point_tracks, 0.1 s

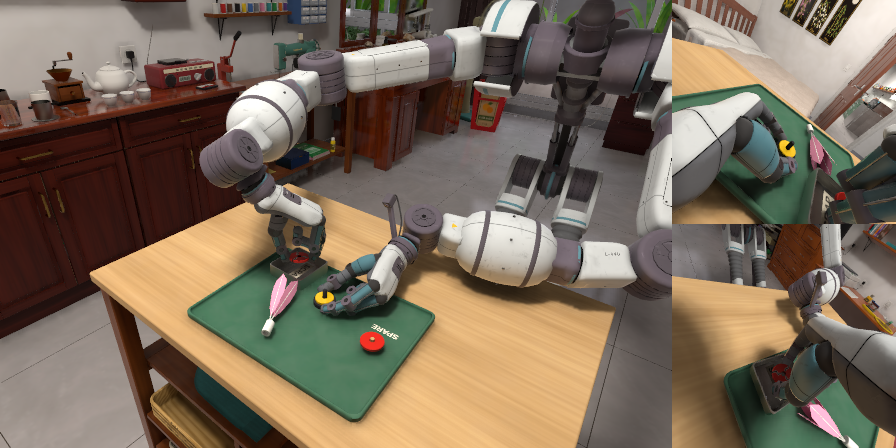R -75 63 880, -4 85 53, 100 1 6, 20, tips 23 30 153, 23 83 154, 9 56 78. L -13 144 813, -90 42 12, -12 -49 86, 20, tips 25 -29 153, 24 -84 155, 9 -56 79. Camera 548, 3 -87 -50
0: (298.3, 203.3, 0.816)
1: (289.2, 253.5, 0.878)
2: (308.4, 253.6, 0.881)
3: (0.023, 0.030, 0.153)
4: (0.023, 0.083, 0.154)
5: (0.009, 0.056, 0.078)
10: (385.4, 272.7, 0.798)
11: (327.1, 291.3, 0.830)
12: (329.2, 304.8, 0.795)
13: (0.025, -0.029, 0.153)
14: (0.024, -0.084, 0.155)
15: (0.009, -0.056, 0.079)

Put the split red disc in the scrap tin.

0: (297.7, 210.2, 0.823)
1: (292.3, 259.5, 0.886)
2: (304.3, 259.6, 0.887)
3: (0.025, 0.054, 0.146)
4: (0.026, 0.061, 0.148)
10: (384.6, 276.0, 0.801)
11: (327.2, 297.2, 0.827)
12: (328.5, 305.7, 0.806)
13: (0.027, -0.077, 0.133)
14: (0.032, -0.038, 0.133)
15: (0.009, -0.055, 0.080)
